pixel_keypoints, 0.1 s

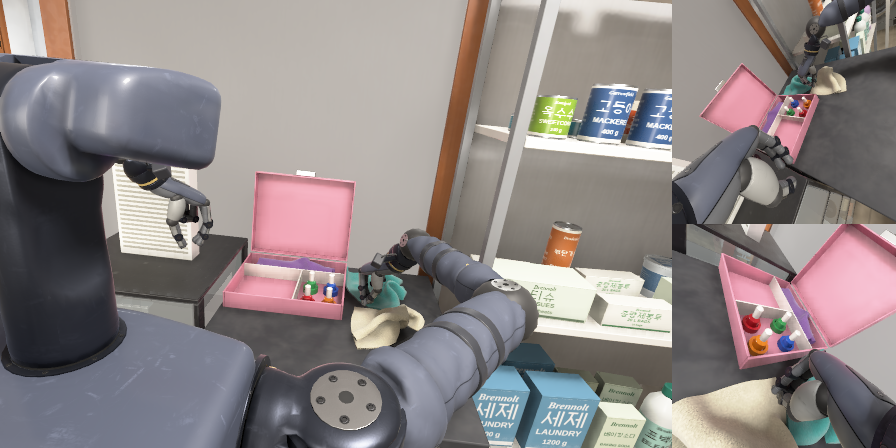R 85 199 972, -9 94 33, -64 -31 70, 0, tips 16 49 120, 25 51 126, 5 47 122, -10 44 54, -22 43 49. L -292 32 746, -10 94 33, -67 18 -72, 16, tips 15 -31 124, 24 -62 125, 7 -62 125, -10 -40 66, -21 -39 60. Base. Camera 545, 9 -94 -33

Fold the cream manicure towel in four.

R536550501535619489525605512t497471503i501523502m500523504r500497508l501498505 L352435500347525503361519497t500501500m500500501r500500500l500500500 B500500500
